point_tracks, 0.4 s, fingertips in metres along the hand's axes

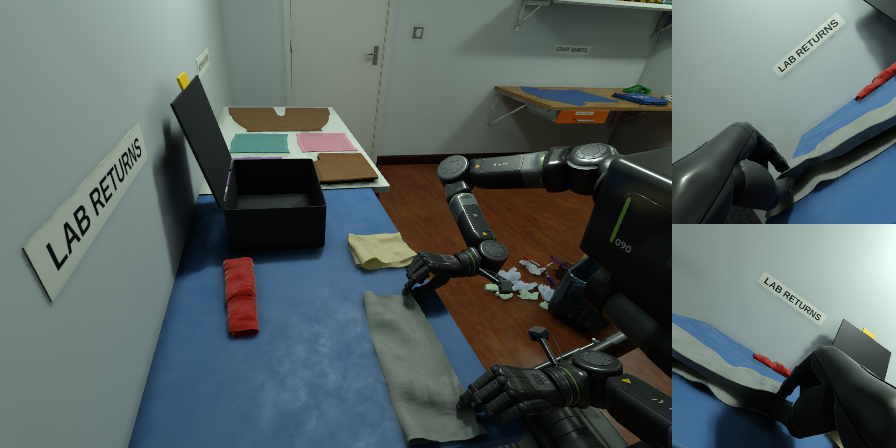R 168 158 802, -74 66 13, -62 -59 -52, 0, tips 16 41 123, 17 53 124, 7 45 63, -10 43 56, -22 42 51. L 216 304 577, -77 60 22, 62 59 52, 0, tips 14 -41 124, 16 -54 125, 6 -45 63, -10 -42 56, -22 -41 51. Base. Camera 577, 5 -84 -53
0: (448.1, 257.8, 0.786)
1: (409.6, 293.2, 0.807)
2: (405.2, 289.0, 0.797)
3 thumb: (0.016, 0.041, 0.123)
4 index: (0.017, 0.053, 0.124)
5 middle: (0.007, 0.045, 0.063)
6 ring: (-0.010, 0.043, 0.056)
7 little: (-0.022, 0.042, 0.051)
10: (529.0, 368.8, 0.551)
11: (467.5, 407.6, 0.582)
12: (462.4, 403.7, 0.572)
13 thumb: (0.014, -0.041, 0.124)
14 index: (0.016, -0.054, 0.125)
15 middle: (0.006, -0.045, 0.063)
16 ring: (-0.010, -0.042, 0.056)
17 little: (-0.022, -0.041, 0.051)
base: (0.000, 0.000, 0.000)

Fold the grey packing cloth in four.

0: (447.9, 257.4, 0.785)
1: (409.3, 292.9, 0.807)
2: (404.9, 288.7, 0.796)
3 thumb: (0.016, 0.035, 0.124)
4 index: (0.016, 0.058, 0.125)
5 middle: (0.007, 0.044, 0.072)
6 ring: (-0.010, 0.040, 0.064)
7 little: (-0.021, 0.040, 0.058)
10: (528.7, 368.0, 0.550)
11: (467.3, 407.0, 0.582)
12: (461.8, 402.8, 0.571)
13 thumb: (0.015, -0.035, 0.125)
14 index: (0.015, -0.059, 0.126)
15 middle: (0.006, -0.043, 0.074)
16 ring: (-0.010, -0.040, 0.065)
17 little: (-0.022, -0.039, 0.059)
